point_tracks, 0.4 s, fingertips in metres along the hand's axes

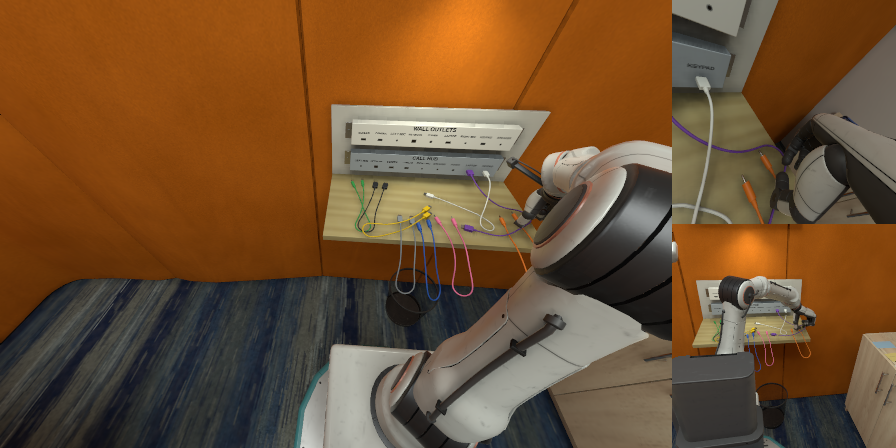R 599 -5 706, 2 63 77, 90 -34 26, 3, tips 25 48 155, 26 85 157, 8 61 106, -14 57 94, -30 56 85. Base. Camera 1419, 0 -67 -74
0: (553.2, 193.2, 0.613)
1: (522.6, 222.6, 0.703)
2: (527.6, 220.1, 0.709)
3 thumb: (0.025, 0.048, 0.155)
4 index: (0.026, 0.085, 0.157)
5 middle: (0.008, 0.061, 0.106)
6 ring: (-0.014, 0.057, 0.094)
7 little: (-0.030, 0.056, 0.085)
base: (0.000, 0.000, 0.000)

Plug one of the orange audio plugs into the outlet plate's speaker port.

0: (544.1, 195.5, 0.635)
1: (515.5, 223.7, 0.725)
2: (520.5, 221.4, 0.730)
